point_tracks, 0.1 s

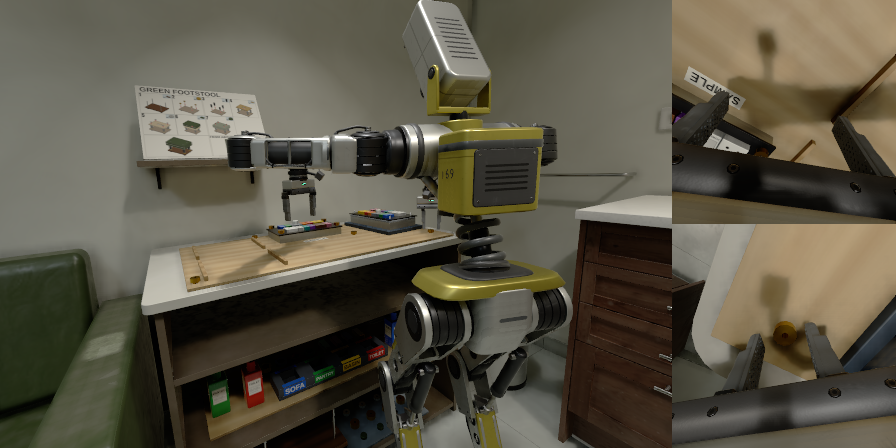R 381 9 1197, 4 98 17, -96 -1 28, 44. L -122 -32 1041, 4 98 18, -63 17 -76, 110. Base. Camera 1075, -4 -98 -18
0: (430.5, 195.2, 1.176)
1: (438.6, 225.2, 1.188)
2: (421.8, 225.1, 1.206)
10: (297.6, 179.0, 1.020)
11: (285.8, 216.5, 0.992)
12: (312.7, 211.2, 1.091)
base: (0.000, 0.000, 0.000)

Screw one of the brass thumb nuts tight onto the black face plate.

0: (430.4, 196.5, 1.178)
1: (438.5, 226.6, 1.189)
2: (421.7, 226.4, 1.208)
